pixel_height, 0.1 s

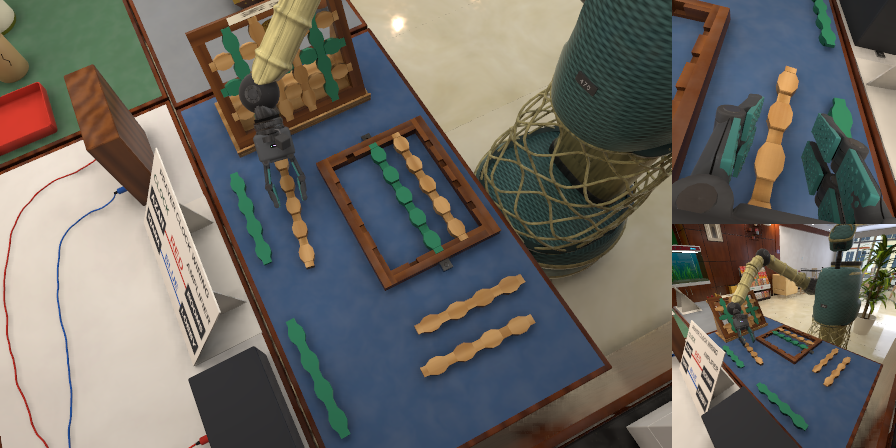R -177 955 495, 20 64 -74, -96 -1 -27, 50. Camera 1036, -7 91 40, 100 7 0

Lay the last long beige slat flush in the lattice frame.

R289194077
